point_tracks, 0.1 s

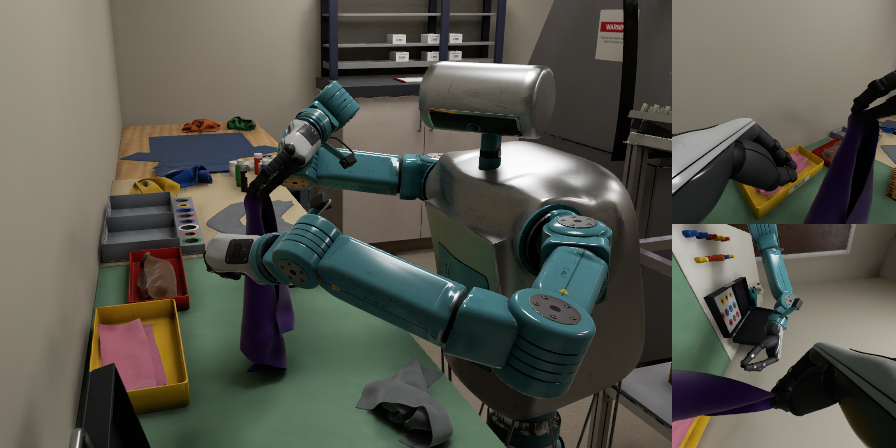R -120 -52 1043, -70 71 -3, 7 3 -100, 0, tips 13 39 125, 21 48 125, 4 50 127. L -142 65 972, -5 34 94, 98 18 -2, 0, tips 15 -42 124, 21 -52 126, 4 -50 125. Base. Camera 589, 0 -95 -31
0: (312.2, 136.6, 1.047)
1: (259.3, 190.5, 1.053)
2: (258.7, 190.3, 1.033)
3: (0.013, 0.039, 0.125)
4: (0.021, 0.048, 0.125)
5: (0.004, 0.050, 0.127)
10: (230.3, 241.9, 0.859)
11: (245.2, 268.3, 0.972)
12: (231.9, 265.8, 0.972)
13: (0.015, -0.042, 0.124)
14: (0.021, -0.052, 0.126)
15: (0.004, -0.050, 0.125)
base: (0.000, 0.000, 0.000)

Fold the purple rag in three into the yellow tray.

0: (312.2, 136.5, 1.047)
1: (259.3, 190.5, 1.053)
2: (258.7, 190.3, 1.033)
3: (0.017, 0.063, 0.116)
4: (0.019, 0.035, 0.119)
5: (0.005, 0.040, 0.122)
10: (230.4, 241.7, 0.859)
11: (245.3, 268.3, 0.972)
12: (231.9, 265.8, 0.972)
13: (0.015, -0.045, 0.124)
14: (0.021, -0.049, 0.125)
